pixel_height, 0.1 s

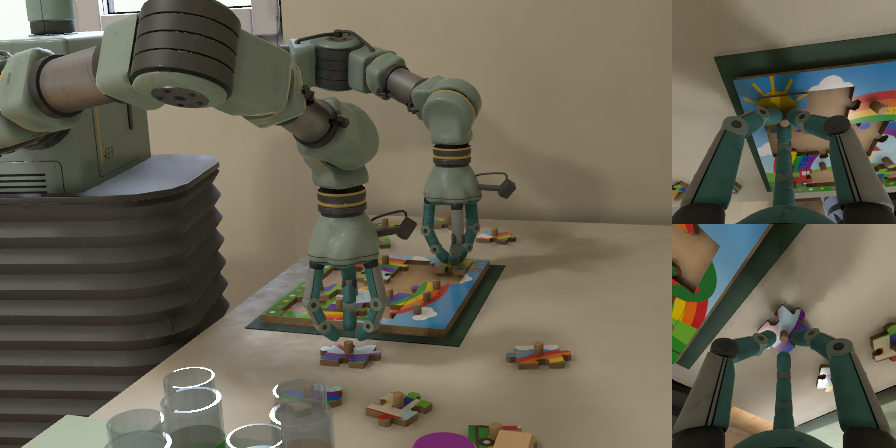R -4 398 1052, 0 100 0, -8 0 -100, 22, tips 0 -19 147, 17 9 147, -17 9 147. L 169 405 1374, -1 100 -1, 6 -1 -100, 7, tips 0 13 146, 10 -5 146, -9 -5 146. Base. Camera 439, -1 24 97, 100 5 0

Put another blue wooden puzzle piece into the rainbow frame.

R347325041500500500501t500500500i500500500m500501500 L452258028500500500493t500500500i500500500m500501500 B500500500
